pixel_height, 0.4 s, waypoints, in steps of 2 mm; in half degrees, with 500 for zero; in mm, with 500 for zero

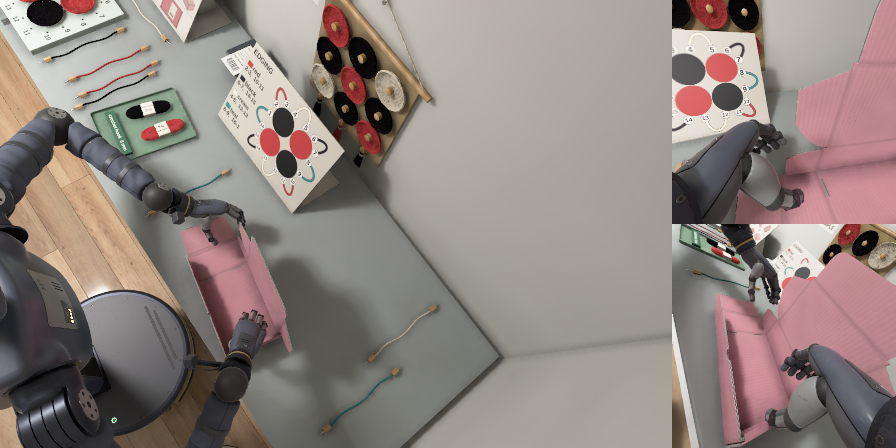R -31 1259 142, -1 99 13, 27 -12 95, 60, tips 15 10 125, 21 84 126, 4 84 125, -13 85 122, -28 87 109. L -90 1280 420, 42 77 -48, -83 11 -55, 70, tips 15 -4 124, 21 -89 125, 4 -89 125, -13 -90 121, -28 -91 108. Camera 2169, 16 93 34, 99 -17 0

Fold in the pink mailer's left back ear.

R241321424483488479501t500500500i500500500m500500500r500500500l500500500 L257216433491490494500t500500500i500500500m500500500r500500500l500500500
